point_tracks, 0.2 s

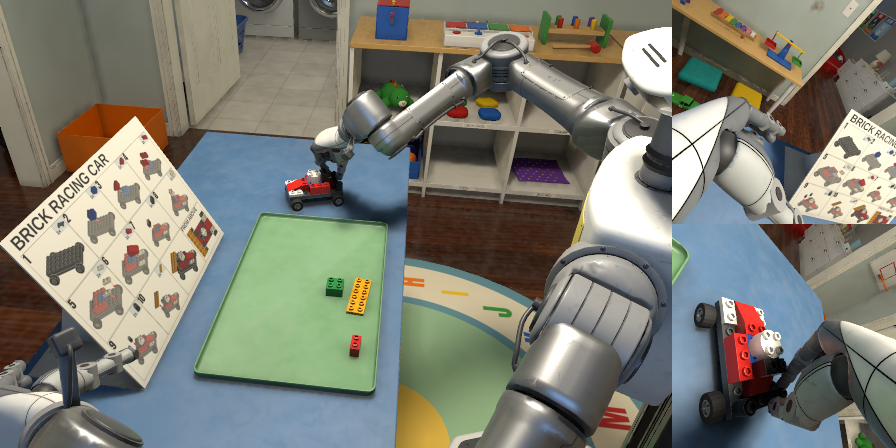R -5 -122 1331, 15 62 77, -86 -31 42, 3, tips 16 37 134, 17 64 135, 7 49 68, -11 47 60. L -284 150 594, 2 -18 98, 97 -25 -6, 104, tips 9 10 133, 25 -112 135, 6 -113 135, -11 -113 131. Camera 1459, 2 -83 -56
0: (324.3, 135.0, 1.239)
1: (336.8, 173.4, 1.326)
2: (328.6, 170.8, 1.336)
3: (0.016, 0.037, 0.134)
4: (0.017, 0.064, 0.135)
5: (0.007, 0.049, 0.068)
6: (-0.011, 0.047, 0.060)
10: (2.1, 423.6, 0.476)
11: (124.3, 349.8, 0.590)
12: (16.1, 376.3, 0.598)
13: (0.009, 0.010, 0.133)
14: (0.025, -0.112, 0.135)
15: (0.006, -0.113, 0.135)
16: (-0.011, -0.113, 0.131)

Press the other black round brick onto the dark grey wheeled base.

0: (324.2, 135.3, 1.239)
1: (336.9, 173.6, 1.326)
2: (328.5, 171.0, 1.336)
3: (0.016, 0.036, 0.134)
4: (0.018, 0.065, 0.135)
10: (2.1, 423.6, 0.476)
11: (124.3, 349.9, 0.590)
12: (16.1, 376.3, 0.598)
